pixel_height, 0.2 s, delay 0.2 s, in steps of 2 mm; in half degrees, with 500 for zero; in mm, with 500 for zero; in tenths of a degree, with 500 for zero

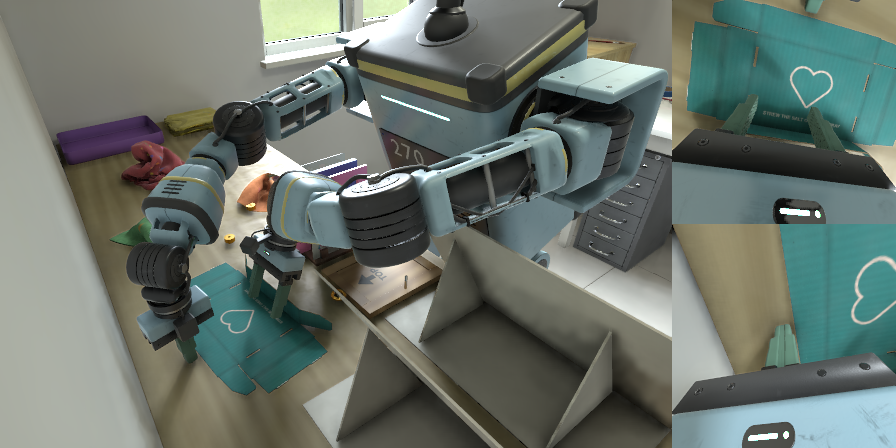R -290 621 547, 2 100 1, 72 -2 70, 0. L -160 584 644, -30 92 -27, -66 1 75, 70. Base. Camera 1434, -2 54 84, 100 4 0

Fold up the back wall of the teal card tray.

R189355404500505500500 L264301424500499500500 B500500500
